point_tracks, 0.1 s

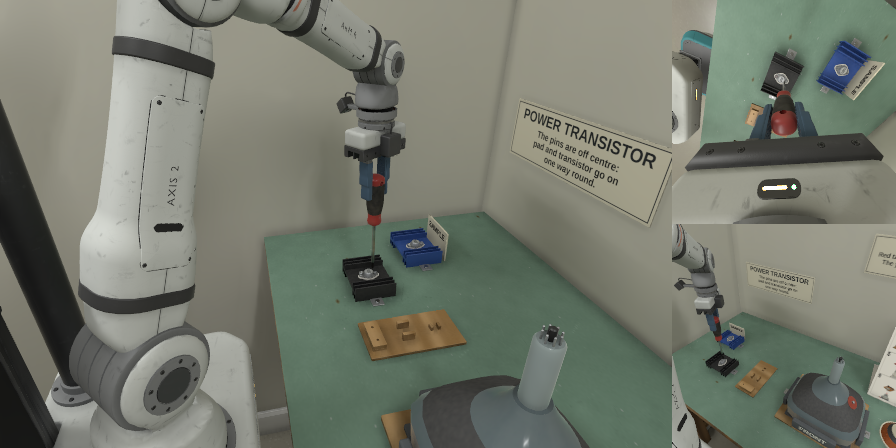R 72 -63 788, 1 89 46, 74 -32 59, 31. Camera 1285, -1 -88 -47
0: (375.3, 125.4, 0.732)
1: (363.8, 193.0, 0.772)
2: (382.5, 185.5, 0.803)

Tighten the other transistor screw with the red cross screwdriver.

0: (368.6, 125.9, 0.729)
1: (363.7, 194.0, 0.768)
2: (370.4, 185.8, 0.802)
